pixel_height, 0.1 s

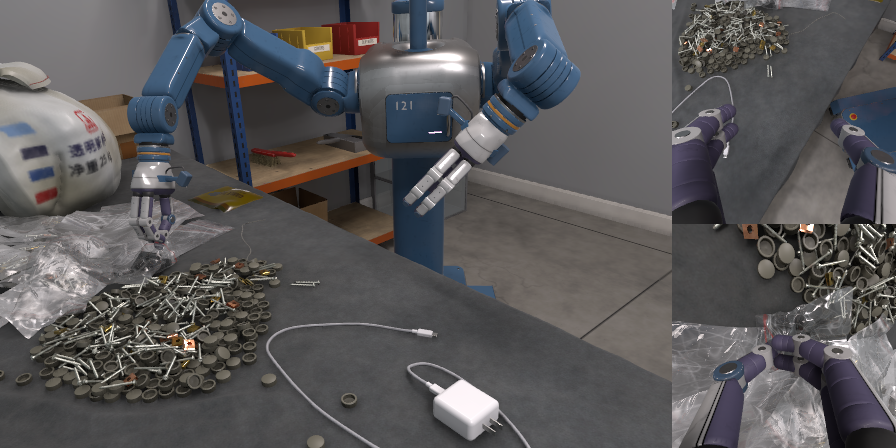R -370 401 902, -7 94 -34, -33 -34 -88, 0, tips 0 -11 148, 12 -4 136, -12 -4 136. L 122 291 775, -65 74 16, 35 11 93, 105, tips 0 62 145, 12 -60 147, -12 -60 147. Camera 450, -3 40 92, 100 7 0

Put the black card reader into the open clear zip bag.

R154239049t500502498i500501502m500501502 L425192159500500500501t500500500i500500500m500500500
